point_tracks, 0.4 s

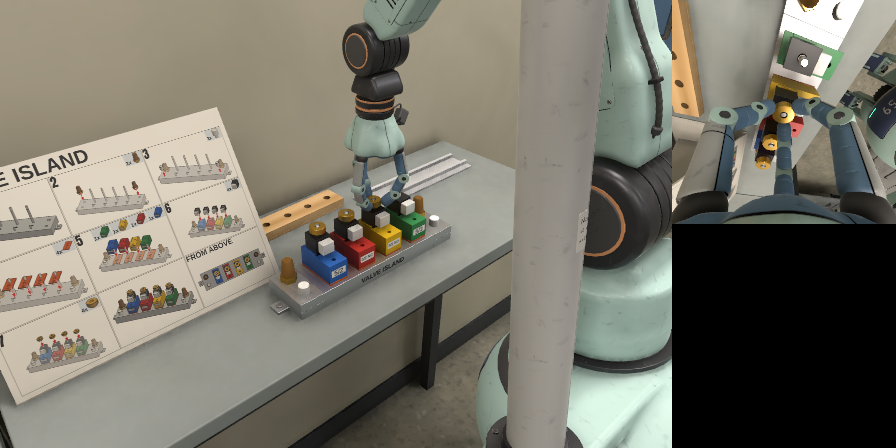R 63 -45 937, 2 85 53, 45 47 -76, 24, tips 0 -20 146, 17 10 147, -17 10 147. Base. Camera 586, -3 -84 -54
0: (373.4, 130.1, 0.873)
1: (366.1, 191.0, 0.954)
2: (379.0, 202.1, 0.921)
3: (0.000, -0.020, 0.146)
4: (0.017, 0.010, 0.147)
5: (-0.017, 0.010, 0.147)
base: (0.000, 0.000, 0.000)

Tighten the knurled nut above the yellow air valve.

0: (373.5, 129.9, 0.873)
1: (369.2, 192.9, 0.947)
2: (375.8, 199.7, 0.927)
3: (0.000, -0.013, 0.144)
4: (0.008, 0.004, 0.142)
5: (-0.009, 0.005, 0.143)
